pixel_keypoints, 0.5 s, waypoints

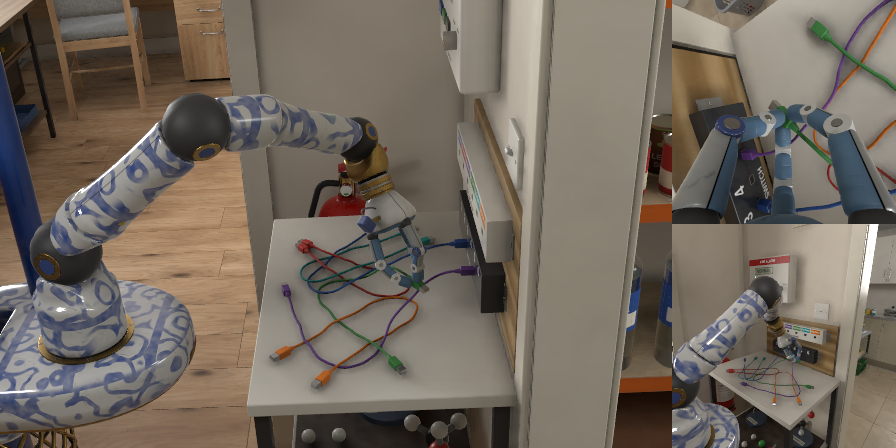R 131 88 1487, 39 92 2, -49 19 85, 7, tips 0 -7 144, 12 5 147, -13 6 146. Base. Camera 1763, -6 -88 -48

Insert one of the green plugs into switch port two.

R533443558581510574573518565t501500500i486497494m515498493 B500500500
